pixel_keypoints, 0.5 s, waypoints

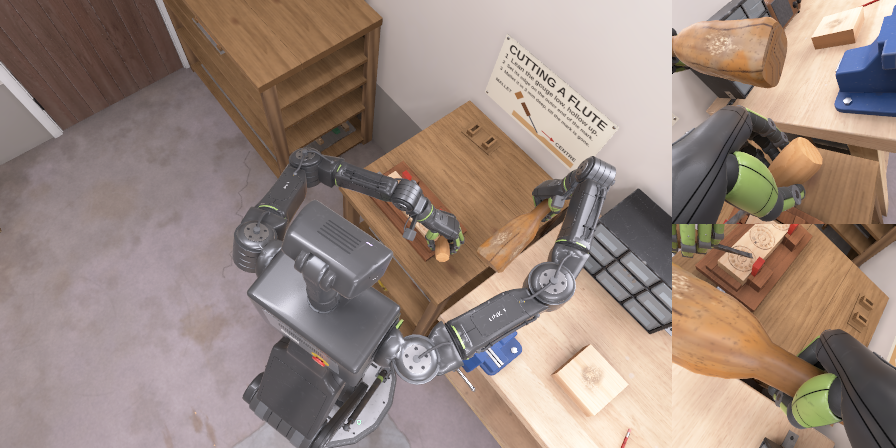R 560 -19 1300, 23 70 68, -57 -47 67, 0, tips 15 46 121, 22 48 125, 5 42 122, -12 47 122, -27 46 108. L 299 67 1363, 11 59 80, -97 -10 21, 32, tips 16 -22 124, 21 -70 126, 4 -69 125, -13 -64 122, -27 -66 109. Base. Camera 2278, -2 -42 -91

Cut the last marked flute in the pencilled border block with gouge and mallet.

R711437499711492496703485501t507535479i495465476m500494495r500500499l500499500 L607473513602518504614513511t503463486i499523493m500511496r501505499l500500500 B500500500
